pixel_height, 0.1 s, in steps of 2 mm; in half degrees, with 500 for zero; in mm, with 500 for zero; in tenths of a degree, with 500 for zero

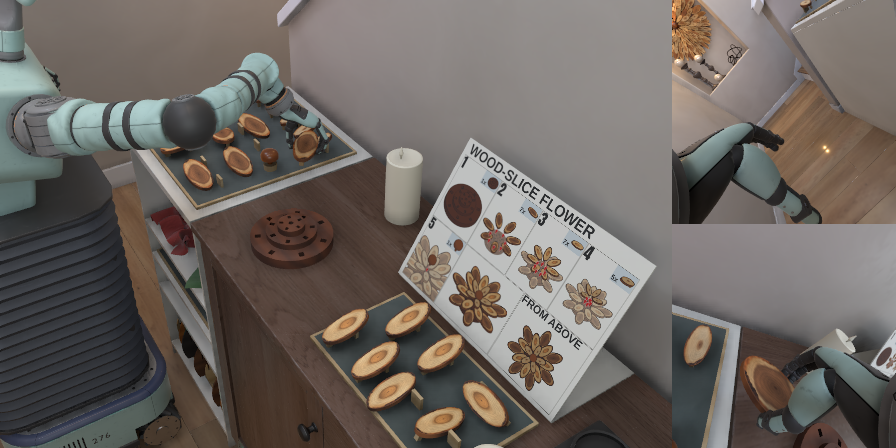R -77 888 1401, -4 100 8, 99 5 -13, 47, tips 13 8 104, 17 68 105, 3 68 105. L -847 1008 1883, 1 100 0, -85 0 -52, 81, tips 13 10 103, 18 -89 104, 3 -90 105. Base. Camera 1816, -1 62 78, 100 1 0

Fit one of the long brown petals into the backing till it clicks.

R309151464505517501485t502528494i500481496m500490498 Lt500500500 B500500500
